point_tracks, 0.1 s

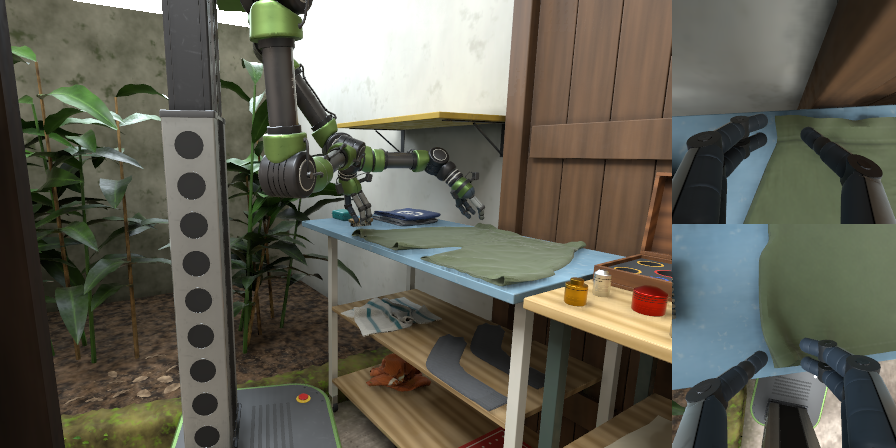R 78 -17 1307, 32 92 24, 47 7 -88, 35, tips 0 -27 145, 12 25 146, -12 26 147. L 489 -34 1425, 53 75 40, 38 21 -90, 36, tips 0 27 146, 12 -26 146, -12 -26 147. Base. Camera 1073, 0 -98 -18
0: (347.7, 182.6, 1.278)
1: (354.8, 217.2, 1.331)
2: (363.7, 218.2, 1.282)
3: (0.000, -0.027, 0.145)
4: (0.012, 0.025, 0.146)
5: (-0.012, 0.026, 0.147)
10: (460.3, 186.5, 1.377)
11: (479.8, 214.8, 1.400)
12: (468.9, 211.7, 1.450)
13: (0.000, 0.027, 0.146)
14: (0.012, -0.026, 0.146)
15: (-0.012, -0.026, 0.147)
base: (0.000, 0.000, 0.000)

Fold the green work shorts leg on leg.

0: (347.9, 184.0, 1.279)
1: (355.0, 218.5, 1.333)
2: (364.0, 219.6, 1.284)
4: (0.012, 0.026, 0.147)
10: (460.7, 187.8, 1.378)
11: (480.0, 216.0, 1.402)
12: (469.0, 212.8, 1.452)
14: (0.012, -0.027, 0.147)
